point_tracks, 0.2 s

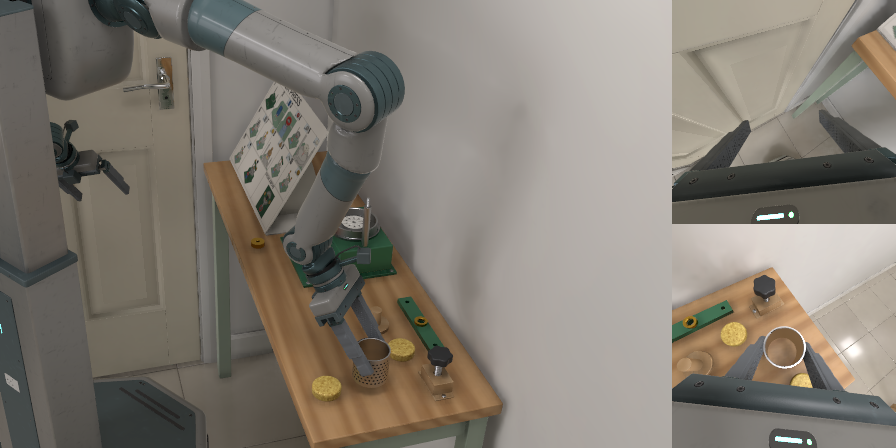R 68 247 1506, 46 84 28, -37 46 -80, 67. L -624 -85 2143, 25 45 86, 97 -12 -22, 128. Base. Camera 1059, 5 -85 -52
0: (342.0, 302.8, 1.473)
1: (378.9, 341.6, 1.541)
2: (363.2, 369.5, 1.471)
10: (77.1, 168.4, 2.040)
11: (126.1, 187.4, 2.127)
12: (75.7, 194.8, 2.159)
base: (0.000, 0.000, 0.000)

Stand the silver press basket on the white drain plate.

0: (341.5, 270.9, 1.486)
1: (377.9, 311.3, 1.552)
2: (363.0, 336.4, 1.485)
10: (77.0, 168.4, 2.040)
11: (126.0, 187.4, 2.127)
12: (75.6, 194.8, 2.159)
